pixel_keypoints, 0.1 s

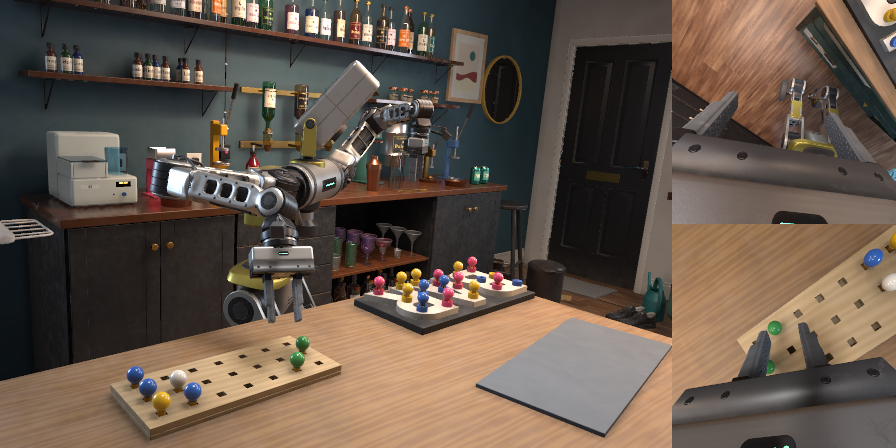R -90 161 984, 10 94 -32, -95 0 -30, 37. L 254 -154 1777, -6 98 20, -31 17 -93, 110. Base. Camera 473, 6 -98 -20

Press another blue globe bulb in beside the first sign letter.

R426544464442645455409645460 L581370500
